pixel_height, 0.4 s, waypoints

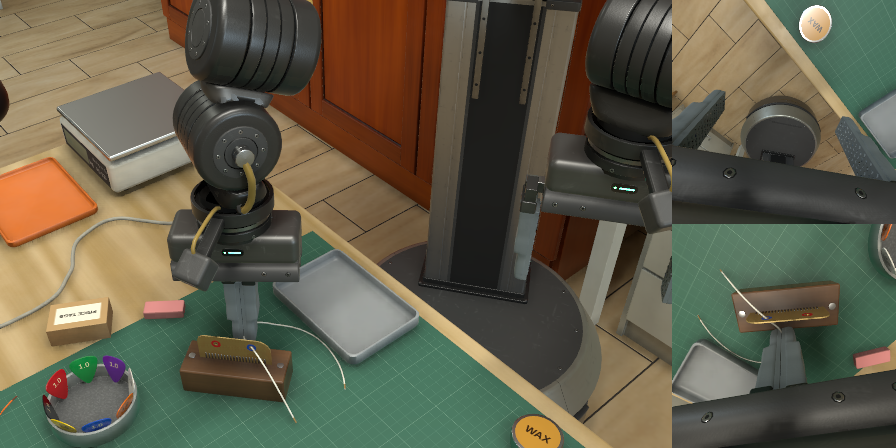R -94 526 499, -1 100 -7, -100 -1 2, 0. L 214 437 473, 0 100 0, -97 0 26, 110. Camera 577, -1 63 78, 100 1 0

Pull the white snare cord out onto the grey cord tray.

R254193168508487500500 L594273140
